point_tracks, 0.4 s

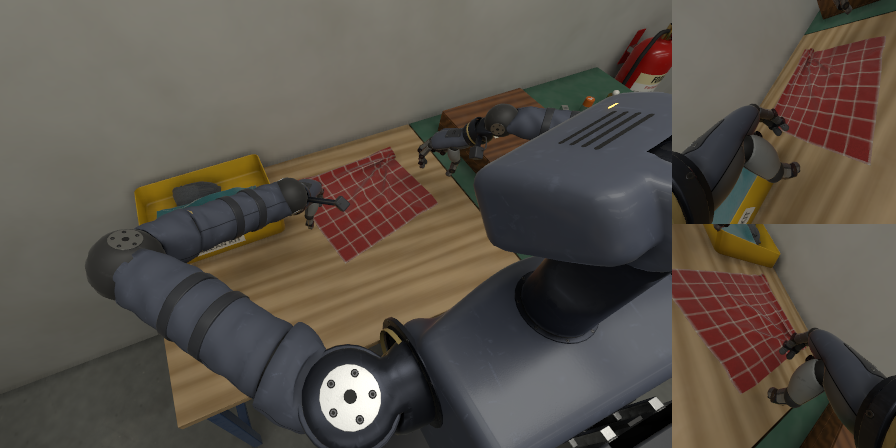R 275 -156 1042, -1 57 82, -87 -41 27, 57, tips 15 11 124, 24 83 126, 6 83 126, -10 40 66, -22 39 59. L -56 -27 947, 2 56 83, -17 82 -55, 53, tips 15 -13 125, 24 -81 125, 6 -81 125, -10 -40 66, -22 -39 60. Base. Camera 875, -1 -59 -81
0: (446.3, 132.7, 0.944)
1: (448.6, 171.5, 1.032)
2: (422.1, 161.0, 1.053)
3: (0.015, 0.011, 0.124)
4: (0.024, 0.083, 0.126)
5: (0.006, 0.083, 0.126)
6: (-0.010, 0.040, 0.066)
7: (-0.022, 0.039, 0.059)
10: (309.0, 180.8, 0.847)
11: (309.5, 224.3, 0.927)
12: (315.3, 200.6, 0.967)
13: (0.015, -0.013, 0.125)
14: (0.024, -0.081, 0.125)
15: (0.006, -0.081, 0.125)
16: (-0.010, -0.040, 0.066)
17: (-0.022, -0.039, 0.060)
base: (0.000, 0.000, 0.000)

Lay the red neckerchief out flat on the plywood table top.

0: (443.7, 136.3, 0.950)
1: (446.8, 171.9, 1.044)
2: (418.9, 167.3, 1.052)
3: (0.015, 0.010, 0.124)
4: (0.024, 0.082, 0.126)
5: (0.006, 0.082, 0.125)
7: (-0.021, 0.039, 0.059)
10: (315.9, 183.8, 0.852)
11: (313.0, 226.3, 0.932)
12: (325.8, 204.2, 0.969)
16: (-0.010, -0.041, 0.066)
17: (-0.021, -0.039, 0.059)
